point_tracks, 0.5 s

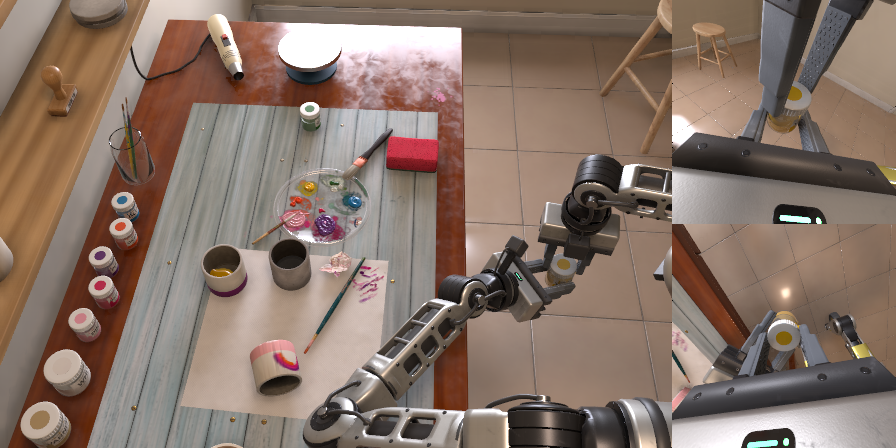R 376 64 1156, 4 59 81, 96 19 -18, 42. L 375 89 1187, 86 -11 50, 41 72 -56, 41. Camera 1138, -4 -59 -80
0: (581.2, 218.6, 1.059)
1: (544.0, 258.2, 1.161)
2: (582.7, 265.7, 1.150)
10: (504.2, 286.6, 1.128)
11: (567.4, 289.7, 1.170)
12: (546.0, 262.2, 1.205)

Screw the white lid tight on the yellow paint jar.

0: (580.4, 219.4, 1.061)
1: (553.7, 251.0, 1.172)
2: (571.9, 275.2, 1.142)
10: (504.6, 286.3, 1.126)
11: (566.0, 287.0, 1.172)
12: (548.1, 263.8, 1.200)
